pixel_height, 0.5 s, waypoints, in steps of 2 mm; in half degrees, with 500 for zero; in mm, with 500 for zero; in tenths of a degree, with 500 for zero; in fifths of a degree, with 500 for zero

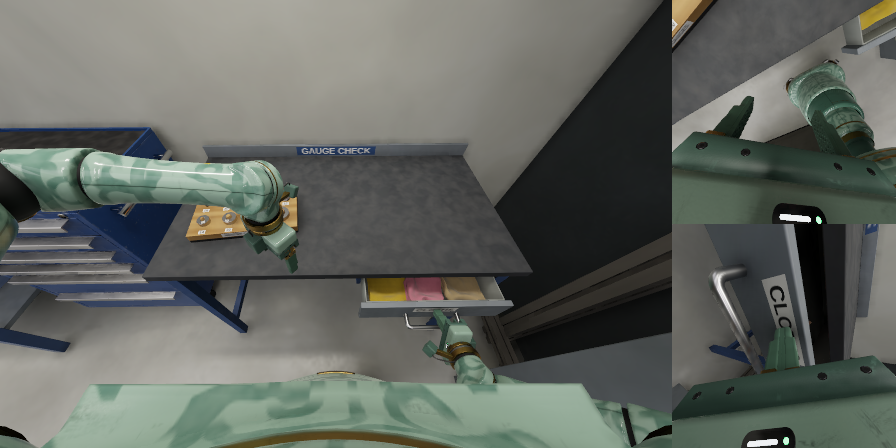R 304 690 199, -1 51 86, 1 -86 51, 0. L -129 447 258, 0 100 -1, 76 0 -65, 80. Base. Head 0 52. Camera 1454, 0 79 62, 100 0 0

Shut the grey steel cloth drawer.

R432296382503500500500 L278255503 B500500500
